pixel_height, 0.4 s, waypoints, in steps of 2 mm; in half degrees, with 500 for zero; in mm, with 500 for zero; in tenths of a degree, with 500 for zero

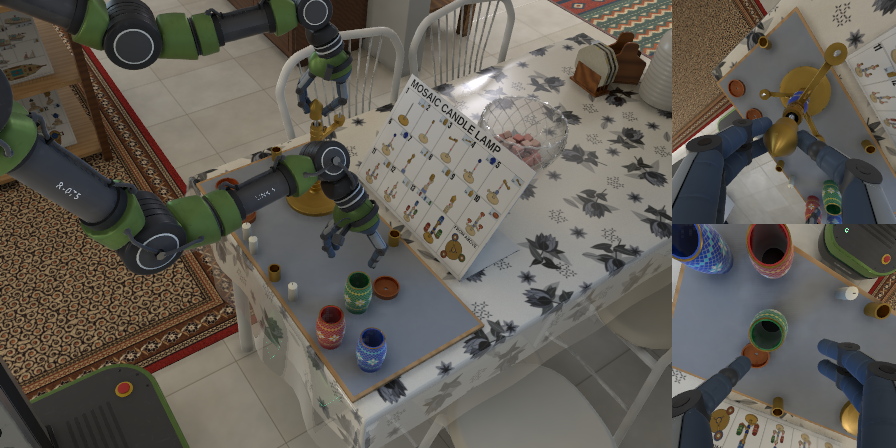R 68 975 853, 0 100 0, -92 -1 40, 67, tips 0 -42 146, 12 42 147, -12 42 147. L -12 842 1168, -23 97 3, 96 23 -13, 22, tips 0 19 145, 12 -20 146, -12 -20 146. Base. Camera 1892, 2 72 69, 100 -3 0

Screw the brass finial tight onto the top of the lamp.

R352254458500500500501t500500500i500500500m500501500 L317109520500500500485t500488496i500510497m500513496 B500500500
